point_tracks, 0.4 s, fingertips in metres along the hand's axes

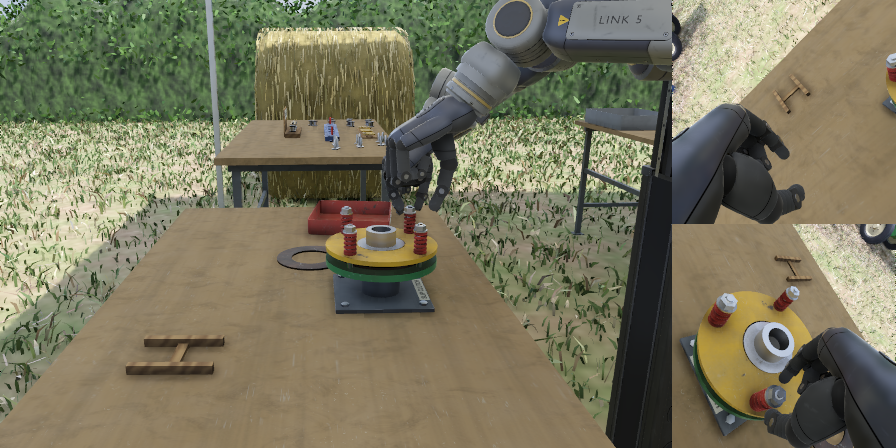R 138 -34 1088, 1 96 29, -82 17 -55, 18, tips 14 24 124, 15 69 125, 7 44 71, -10 41 64, -21 39 57. L 105 -30 750, 1 96 28, 99 3 -13, 17, tips 15 -24 124, 15 -70 125, 6 -43 74, -10 -40 66, -21 -39 60. Base. Camera 424, -1 -96 -28
0: (410.2, 141.1, 1.054)
1: (415.7, 203.4, 1.098)
2: (400.7, 206.5, 1.078)
3 thumb: (0.014, 0.024, 0.124)
4 index: (0.015, 0.069, 0.125)
5 middle: (0.007, 0.044, 0.071)
6 ring: (-0.010, 0.041, 0.064)
7 little: (-0.021, 0.039, 0.057)
10: (418.7, 105.6, 0.716)
11: (430.2, 200.1, 0.748)
12: (401.3, 199.4, 0.753)
13 thumb: (0.015, -0.024, 0.124)
14 index: (0.015, -0.070, 0.125)
15 middle: (0.006, -0.043, 0.074)
16 ring: (-0.010, -0.040, 0.066)
17 little: (-0.021, -0.039, 0.060)
base: (0.000, 0.000, 0.000)

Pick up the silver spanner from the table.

0: (409.6, 131.2, 1.052)
1: (415.2, 194.0, 1.096)
2: (400.2, 196.8, 1.076)
3 thumb: (0.015, 0.024, 0.124)
5 middle: (0.006, 0.043, 0.074)
6 ring: (-0.010, 0.041, 0.066)
7 little: (-0.021, 0.039, 0.059)
10: (418.8, 105.5, 0.717)
11: (430.2, 200.0, 0.748)
12: (401.6, 199.3, 0.753)
13 thumb: (0.015, -0.025, 0.124)
14 index: (0.015, -0.069, 0.125)
